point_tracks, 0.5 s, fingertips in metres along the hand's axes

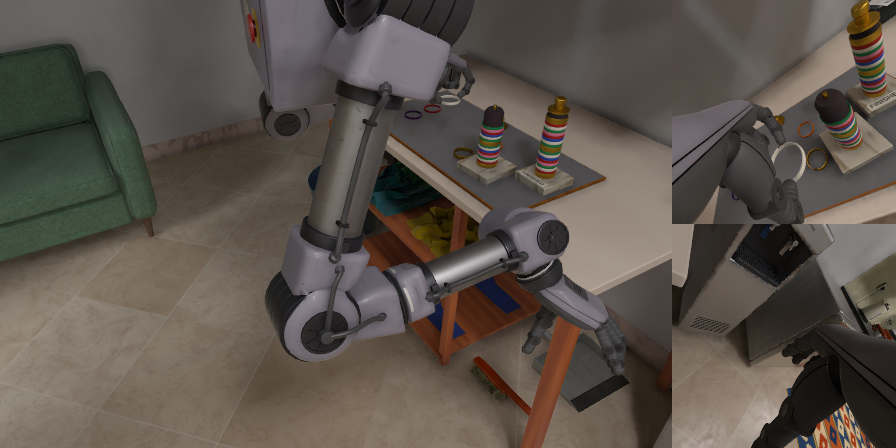R 355 194 831, 2 92 38, 97 7 -21, 96, tips 15 -12 123, 26 105 124, 5 106 125, -16 106 122, -40 102 103. L 257 -282 1253, 4 80 60, -82 37 -44, 27, tips 15 -17 108, 24 -76 110, 5 -44 67, -12 -41 60, -27 -38 55. Base. Camera 1363, -4 -80 -59
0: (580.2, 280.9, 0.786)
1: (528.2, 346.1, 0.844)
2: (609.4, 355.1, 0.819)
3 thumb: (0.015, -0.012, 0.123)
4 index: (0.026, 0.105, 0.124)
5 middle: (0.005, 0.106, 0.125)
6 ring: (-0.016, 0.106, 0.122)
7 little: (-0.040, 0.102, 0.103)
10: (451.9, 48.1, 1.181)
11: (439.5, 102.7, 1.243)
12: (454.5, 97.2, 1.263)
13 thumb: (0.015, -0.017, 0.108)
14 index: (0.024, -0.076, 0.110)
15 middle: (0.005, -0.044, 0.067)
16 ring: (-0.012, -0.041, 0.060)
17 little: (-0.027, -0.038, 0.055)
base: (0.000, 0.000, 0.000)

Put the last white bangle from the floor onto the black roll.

0: (580.9, 281.1, 0.785)
1: (528.8, 346.4, 0.843)
2: (610.1, 355.4, 0.818)
10: (499.3, 46.3, 1.143)
11: (485.1, 101.0, 1.211)
12: (498.2, 98.8, 1.218)
13 thumb: (0.016, -0.021, 0.108)
14 index: (0.023, -0.072, 0.110)
15 middle: (0.005, -0.044, 0.068)
16 ring: (-0.011, -0.041, 0.060)
17 little: (-0.027, -0.039, 0.054)
